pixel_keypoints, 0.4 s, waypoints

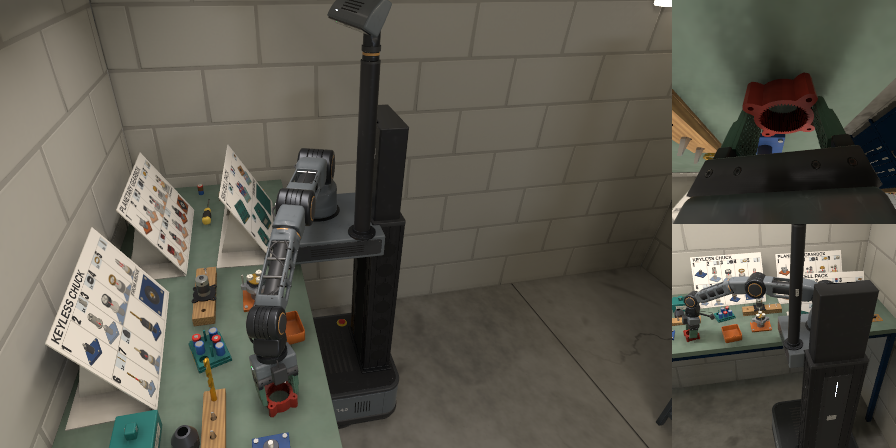R -135 388 1030, 8 92 37, 89 -24 39, 66. Base. Camera 915, 1 -84 -54

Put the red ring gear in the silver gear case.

R435683499426755501457737497 B500500500
